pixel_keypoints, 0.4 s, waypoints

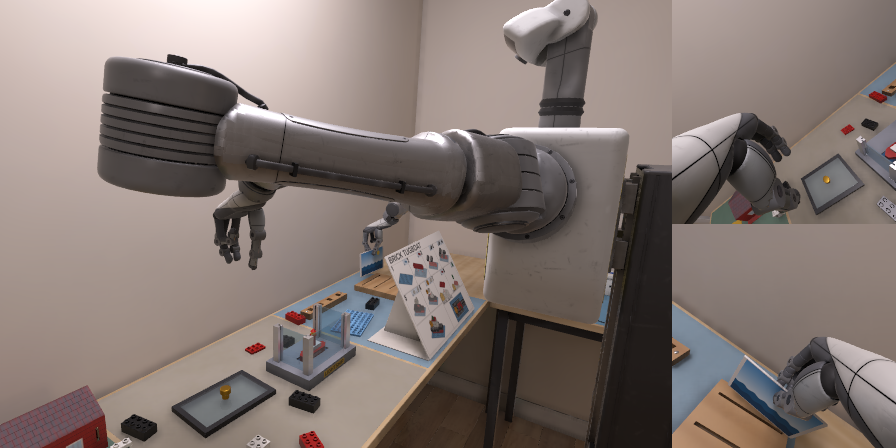R 146 111 1633, -2 98 21, -83 -13 55, 0, tips 18 46 133, 25 61 135, 6 59 133, -11 41 63. L -179 65 791, -2 98 21, 78 15 -61, 47, tips 13 -19 134, 26 -82 136, 7 -83 136, -11 -43 71. Base. Camera 1387, 2 -98 -21

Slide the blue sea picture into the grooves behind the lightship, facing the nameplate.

R537493499538538499533536499t503513496i499494498m499491495r500500500 L405457501t500500500m500499500r500500500 B500500500
